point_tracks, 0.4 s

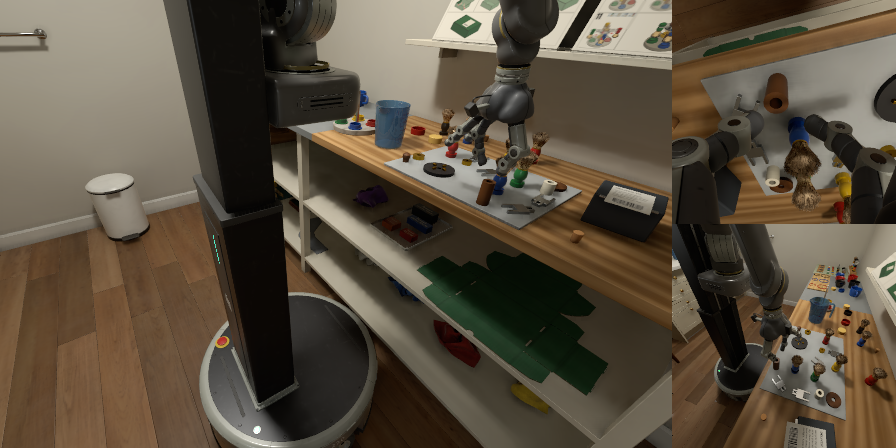R 367 -146 721, 9 80 59, -34 -53 78, 39, tips 0 -32 176, 30 125 157, 0 31 178, -30 125 157. Base. Camera 1226, 3 -84 -55
0: (503.3, 108.1, 0.650)
1: (501.1, 165.4, 0.698)
2: (482.6, 155.9, 0.744)
3: (0.000, -0.032, 0.176)
4: (0.030, 0.125, 0.157)
5: (0.000, 0.031, 0.178)
6: (-0.030, 0.125, 0.157)
base: (0.000, 0.000, 0.000)

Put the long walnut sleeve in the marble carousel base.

0: (506.6, 110.2, 0.644)
1: (504.4, 167.8, 0.691)
2: (485.2, 158.3, 0.737)
6: (-0.030, 0.125, 0.156)
base: (0.000, 0.000, -0.001)
